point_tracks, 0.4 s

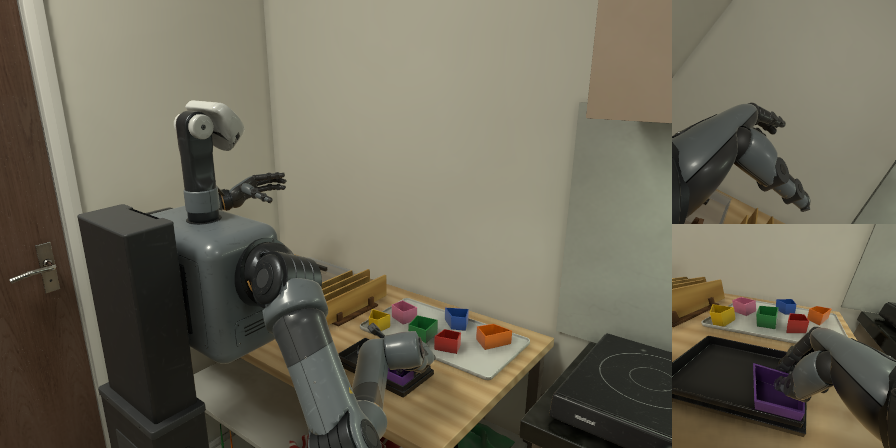R 165 353 1341, -25 69 68, 76 -30 58, 1, tips 17 38 123, 24 55 126, 6 55 125, -14 43 56. L -184 -106 1653, 97 12 -21, -24 59 -77, 96, tips 17 13 122, 29 -106 123, 6 -107 125, -18 -107 121. Base. Camera 795, -3 -95 -31
0: (419.7, 340.8, 1.259)
1: (399.6, 369.3, 1.335)
2: (405.4, 365.5, 1.347)
3: (0.017, 0.038, 0.123)
4: (0.024, 0.055, 0.126)
5: (0.006, 0.055, 0.125)
6: (-0.014, 0.043, 0.056)
10: (236.7, 183.6, 1.678)
11: (267.6, 198.5, 1.608)
12: (280.0, 177.5, 1.698)
13: (0.017, 0.013, 0.122)
14: (0.029, -0.106, 0.123)
15: (0.006, -0.107, 0.125)
16: (-0.018, -0.107, 0.121)
base: (0.000, 0.000, 0.000)

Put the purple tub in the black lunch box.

0: (419.7, 340.9, 1.260)
1: (397.1, 371.1, 1.331)
2: (407.8, 364.0, 1.353)
3: (0.016, 0.029, 0.123)
4: (0.025, 0.064, 0.125)
5: (0.006, 0.062, 0.124)
6: (-0.014, 0.041, 0.062)
10: (236.8, 183.6, 1.678)
11: (267.6, 198.4, 1.608)
12: (280.0, 177.4, 1.698)
